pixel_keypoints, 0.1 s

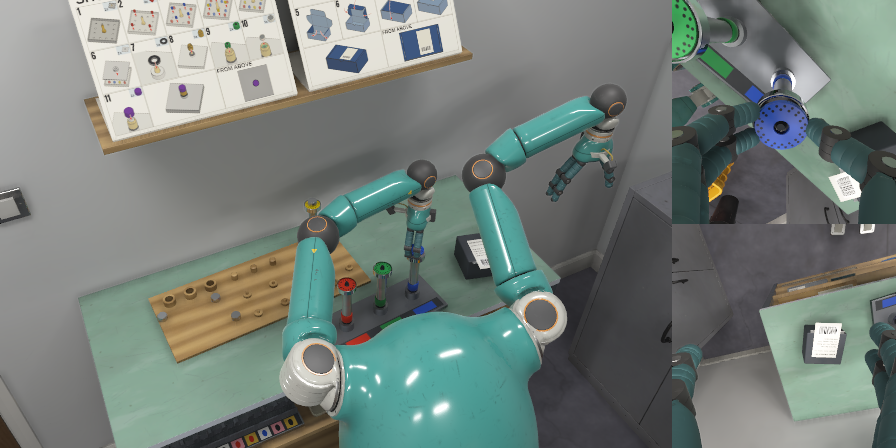R 577 -86 1541, 1 74 67, -96 18 -19, 126, tips 0 -75 146, 12 74 147, -12 74 147. L 208 60 1702, 2 75 66, 32 -63 71, 34, tips 0 25 145, 12 -26 146, -12 -26 147. Base. Camera 1376, -1 -74 -67

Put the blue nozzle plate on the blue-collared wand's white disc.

R755382500 L581481501580527498577541504t500491498i500506499m500507498
